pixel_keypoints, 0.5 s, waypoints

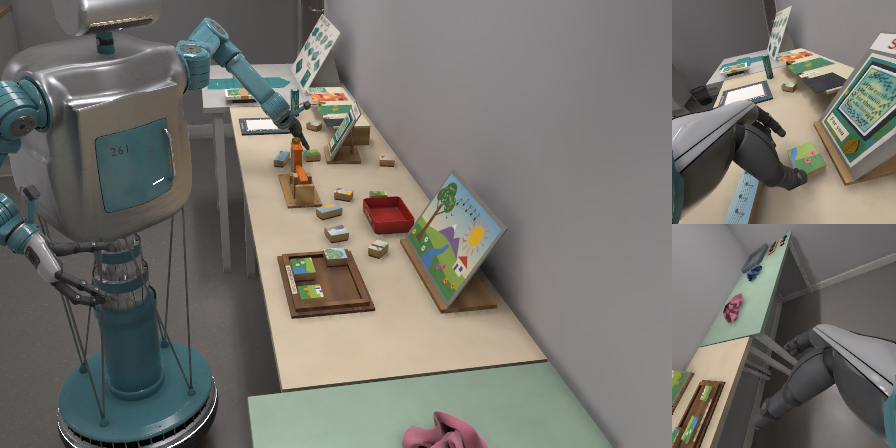R -455 90 1266, 84 17 51, 19 79 -59, 96, tips 15 -12 123, 21 106 124, 4 106 125. L -106 -272 2167, 47 70 53, 27 46 -85, 41, tips 15 -8 124, 15 -85 126, 6 -43 74. Base. Camera 842, 3 -88 -47

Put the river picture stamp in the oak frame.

L453340505473389503468377507t500499500i500501500m500500500 B500500500
